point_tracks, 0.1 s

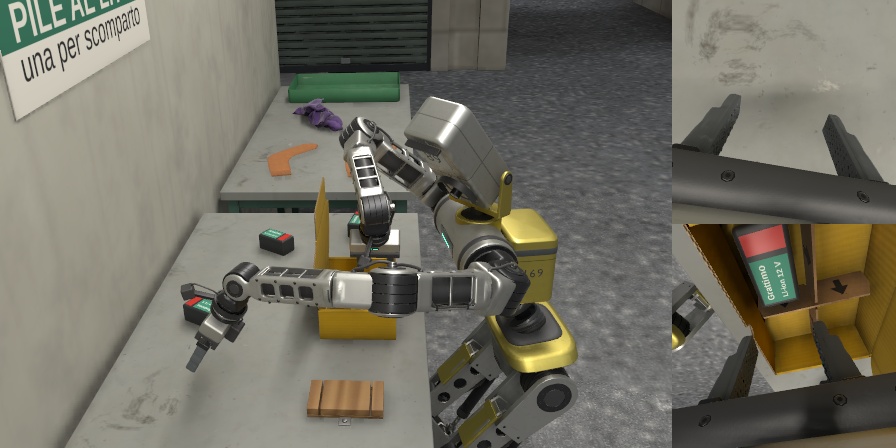R 92 108 1629, 5 66 75, -100 -1 8, 54. L -273 261 1420, -46 73 50, 27 -42 87, 80. Base. Camera 933, -4 -90 -43
0: (373.9, 235.7, 1.540)
1: (390.3, 269.2, 1.626)
2: (358.7, 268.7, 1.632)
10: (224.1, 311.8, 1.360)
11: (211.8, 337.2, 1.463)
12: (190.6, 365.8, 1.376)
base: (0.000, 0.000, 0.000)

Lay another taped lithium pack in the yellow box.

0: (373.8, 236.0, 1.539)
1: (390.2, 269.4, 1.626)
2: (358.7, 268.9, 1.632)
10: (224.1, 311.9, 1.360)
11: (211.7, 337.2, 1.463)
12: (190.5, 365.8, 1.376)
base: (-0.001, 0.000, -0.019)
